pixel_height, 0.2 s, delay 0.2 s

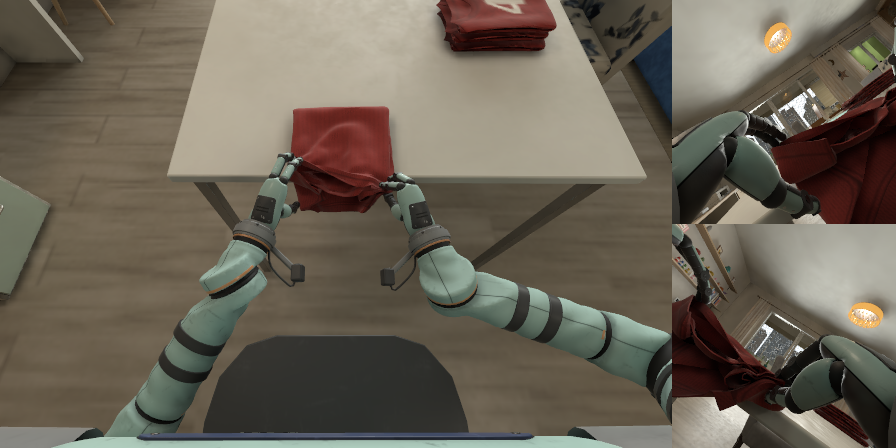R 91 473 288, -34 59 73, -6 -79 61, 0, tips 13 30 105, 18 43 106, 3 42 106. L -72 463 290, 31 63 71, -7 76 -64, 71, tips 13 2 104, 18 -81 105, 4 -81 105. Base. Head 0 54. Camera 498, 0 91 41, 100 0 0

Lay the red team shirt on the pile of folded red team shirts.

R385187026500500500499t507544472i496470481m501484489 L290181041502501497499t500500500i500500500m500500500 B500500500
